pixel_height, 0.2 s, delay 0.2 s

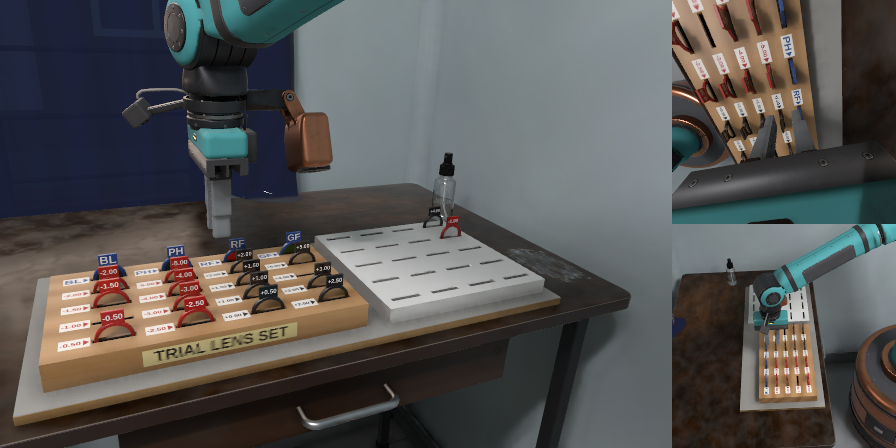R -135 231 601, -1 100 -1, -41 0 91, 22. Camera 338, 2 35 94, 100 -4 0

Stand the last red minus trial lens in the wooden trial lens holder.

R308211107501500499500
